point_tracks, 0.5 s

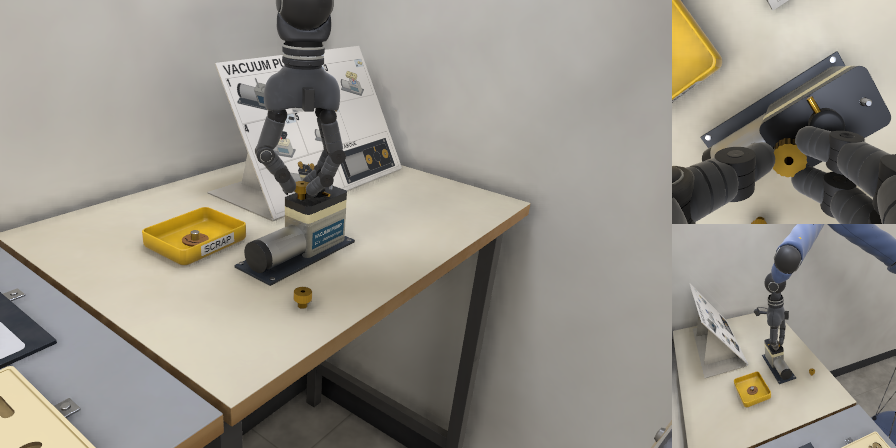R -56 -68 889, -5 90 43, 97 -6 25, 12, tips 0 -18 176, 15 18 177, -15 17 177. Base. Camera 444, 5 -91 -42
0: (301.1, 103.5, 0.838)
1: (288.9, 180.2, 0.885)
2: (309.3, 179.2, 0.893)
3: (0.000, -0.018, 0.176)
4: (0.015, 0.018, 0.177)
5: (-0.015, 0.017, 0.177)
base: (0.000, 0.000, 0.000)

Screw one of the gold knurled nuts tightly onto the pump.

0: (301.2, 103.8, 0.842)
1: (294.9, 178.1, 0.899)
2: (304.0, 181.5, 0.887)
3: (0.000, -0.001, 0.169)
4: (0.015, 0.004, 0.172)
5: (-0.015, 0.003, 0.172)
